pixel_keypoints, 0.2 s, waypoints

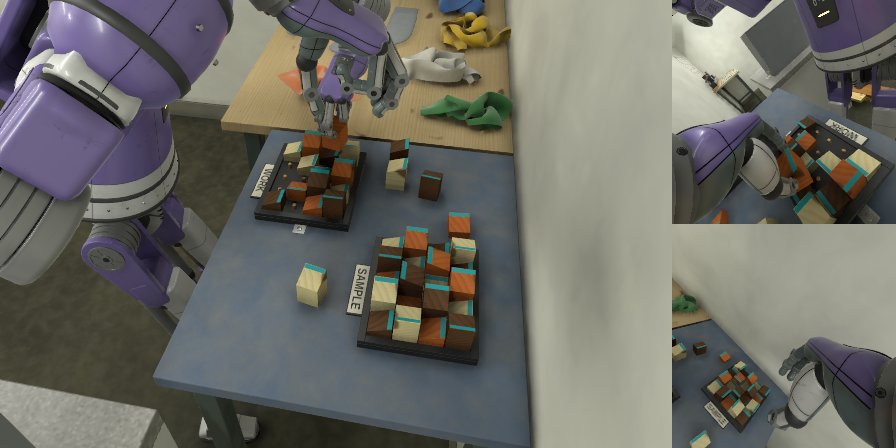R 13 -134 583, 1 70 71, 100 -5 3, 51, tips 15 14 124, 24 80 126, 6 80 125, -10 40 66. L -3 -193 1029, 1 70 71, 43 -65 63, 33, tips 16 -22 124, 23 -70 125, 6 -70 125, -10 -43 56. Base. Camera 730, -1 -70 -71

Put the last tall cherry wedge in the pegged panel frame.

R511153501481319500541315500i500500500r500500499 L487268507491344502487360509t501478494i500512497m500510497r500500500 B499500500
